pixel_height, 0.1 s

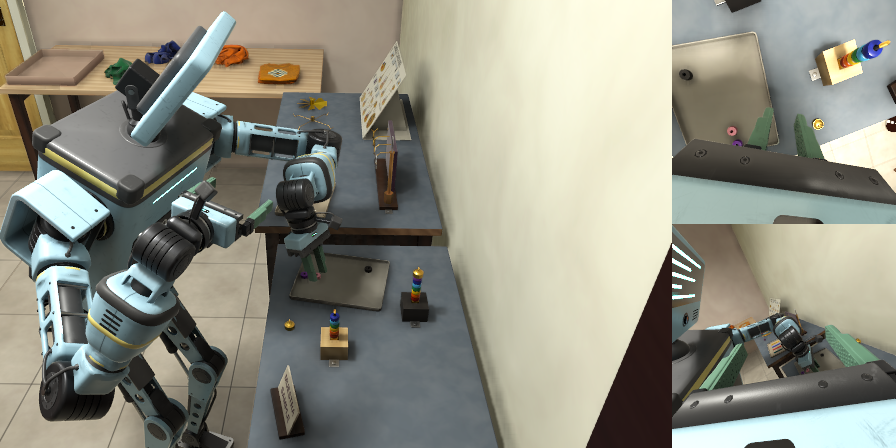R -169 552 898, 41 7 91, 90 14 -42, 110. L -32 894 1105, 24 96 -16, -56 0 -83, 31. Base. Camera 1014, 1 56 83, 100 -1 0

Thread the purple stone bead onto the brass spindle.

R237195462 L311263103500488500500 B500500500
